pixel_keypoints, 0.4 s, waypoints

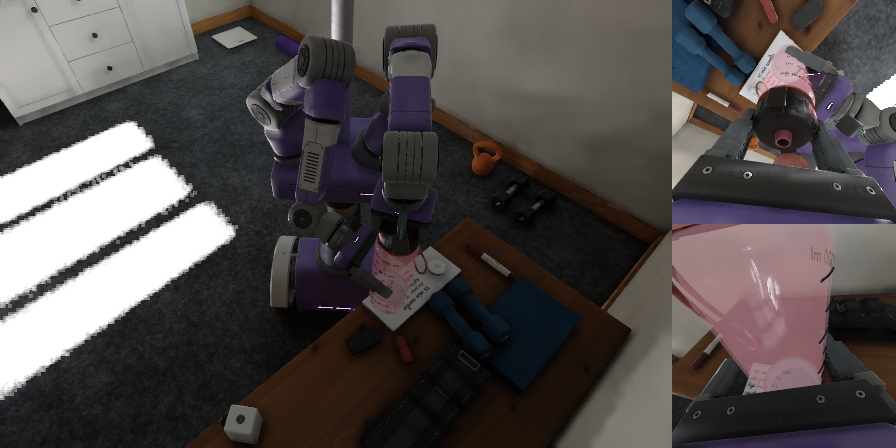R 124 106 850, 82 57 -7, -50 66 -56, 87. L 118 8 742, 9 43 90, -94 -26 22, 72. Camera 1691, 0 -65 -76

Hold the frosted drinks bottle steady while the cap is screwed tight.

R511524501567549497548598503 L563454506544492508584520495
